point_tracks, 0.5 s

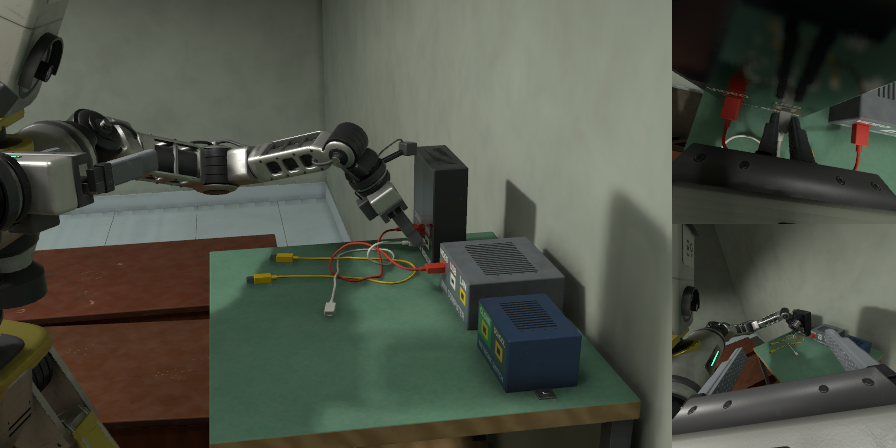R -238 -63 844, 42 -26 87, 90 5 -43, 110. L 137 21 1489, 58 73 36, 14 35 -93, 15. Base. Camera 1462, -2 -94 -35
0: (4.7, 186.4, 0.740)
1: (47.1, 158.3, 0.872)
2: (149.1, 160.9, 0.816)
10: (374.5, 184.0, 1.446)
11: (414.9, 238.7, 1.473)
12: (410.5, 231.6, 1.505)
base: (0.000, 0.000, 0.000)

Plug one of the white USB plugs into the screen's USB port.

0: (7.8, 186.6, 0.741)
1: (49.6, 158.5, 0.872)
2: (151.9, 161.4, 0.817)
10: (376.2, 184.6, 1.447)
11: (416.4, 237.1, 1.481)
12: (413.9, 233.0, 1.499)
base: (0.001, 0.000, -0.001)
